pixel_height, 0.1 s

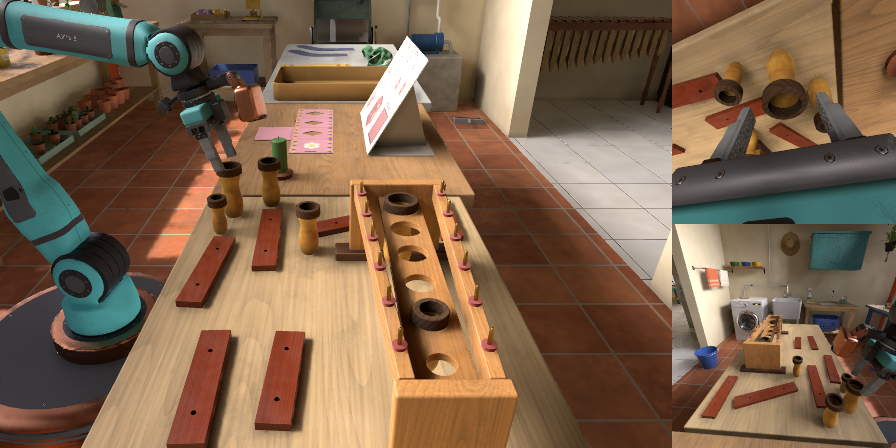R -233 373 962, 30 95 -3, 12 0 99, 72. Camera 506, 0 48 88, 100 0 0

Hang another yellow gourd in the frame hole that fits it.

R226164117500500500500
